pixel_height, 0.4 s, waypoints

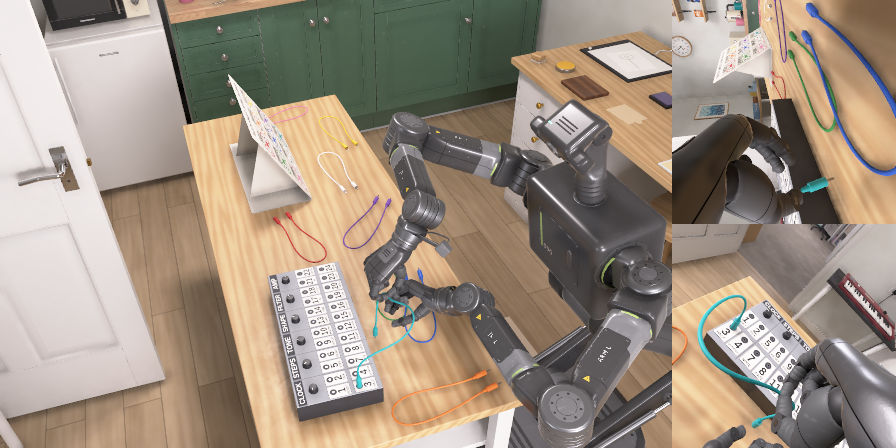R 45 1045 1016, 0 100 0, -88 0 -48, 0, tips 18 41 106, 20 49 106, 7 45 63, -10 43 56, -22 42 51. L 63 1139 1051, -77 63 -11, 22 10 -97, 24, tips 15 -27 124, 24 -66 125, 6 -66 125, -10 -40 66, -21 -39 59. Base. Camera 1213, -4 63 78, 100 6 0

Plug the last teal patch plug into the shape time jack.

R386299165t503520486i504482487m500500501r500500500l501499500 L393315074500500500499t500501500i500499500m500499500r500500499l500500500 B500500500
